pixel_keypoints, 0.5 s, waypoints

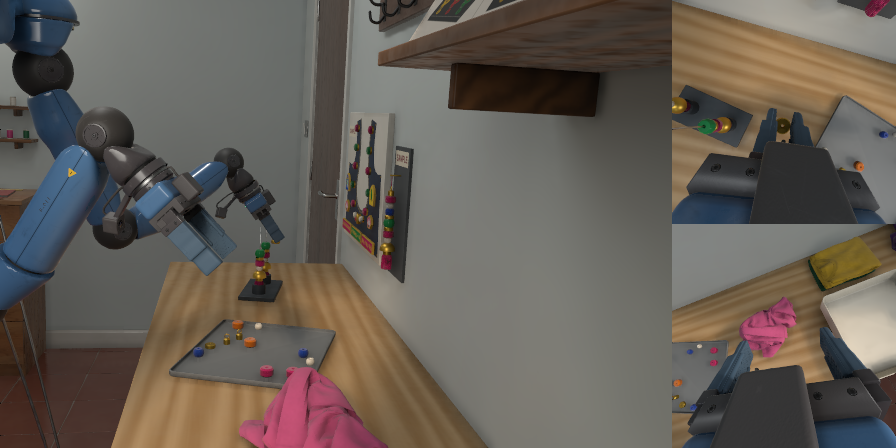R -166 42 908, 67 74 10, -3 16 -99, 94. L -153 30 1674, 51 82 27, 23 17 -96, 21. Camera 515, 5 -99 -16

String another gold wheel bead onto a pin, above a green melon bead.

R322449500 L403431565427486571426484559
